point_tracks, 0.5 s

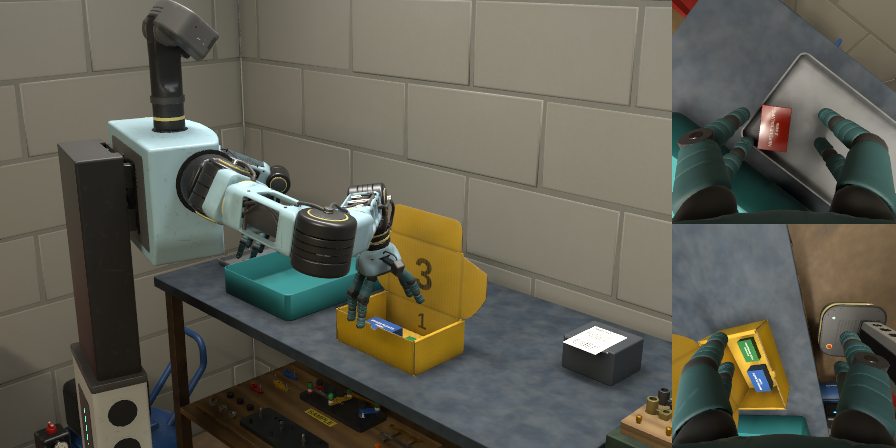R 96 160 1629, 17 91 38, -87 31 -37, 112, tips 19 -67 131, 19 67 131, -19 66 131, -19 -66 131. L -235 75 2308, -36 87 34, 19 -29 94, 71, tips 19 43 131, 19 -43 131, -19 -44 131, -19 43 131. Base. Camera 1669, -1 -95 -30
0: (375.2, 249.6, 1.583)
1: (412.9, 293.4, 1.653)
2: (355.2, 317.2, 1.604)
3: (0.019, -0.067, 0.131)
4: (0.019, 0.067, 0.131)
5: (-0.019, 0.066, 0.131)
6: (-0.019, -0.066, 0.131)
10: (264.2, 212.3, 2.267)
11: (254.2, 244.9, 2.351)
12: (244.8, 255.6, 2.266)
13: (0.019, 0.043, 0.131)
14: (0.019, -0.043, 0.131)
15: (-0.019, -0.044, 0.131)
16: (-0.019, 0.043, 0.131)
base: (0.000, 0.000, 0.000)

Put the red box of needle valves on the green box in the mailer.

0: (375.2, 249.7, 1.583)
1: (412.9, 293.5, 1.653)
2: (355.1, 317.2, 1.604)
4: (0.019, 0.066, 0.130)
10: (266.4, 217.5, 2.270)
11: (256.9, 249.9, 2.355)
12: (247.4, 260.8, 2.270)
14: (0.019, -0.044, 0.131)
16: (-0.019, 0.044, 0.131)
